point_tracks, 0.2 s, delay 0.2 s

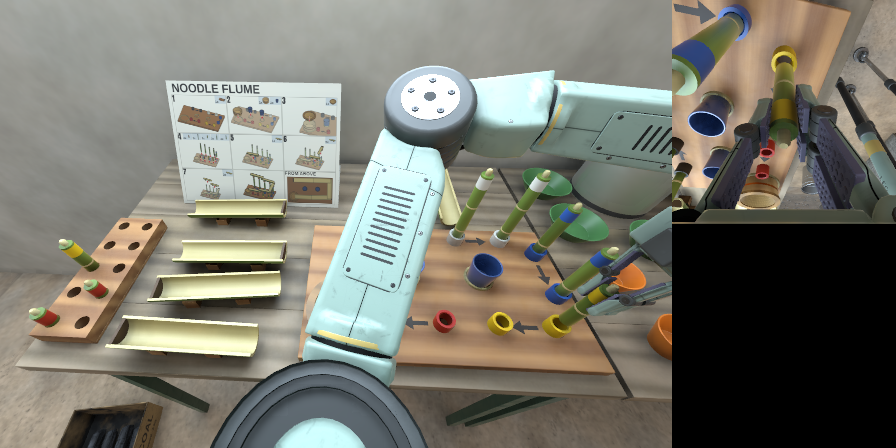R 396 108 406, -22 68 70, 14 74 -66, 20. Base. Head -8 48. Camera 519, 0 -67 -74
0: (692.4, 246.2, 0.321)
1: (590.0, 283.9, 0.419)
2: (611.0, 308.3, 0.392)
base: (0.000, 0.000, 0.000)
head: (-0.140, 0.839)

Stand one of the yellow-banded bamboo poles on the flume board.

0: (674.3, 259.6, 0.338)
1: (584.0, 297.7, 0.430)
2: (594.0, 310.1, 0.417)
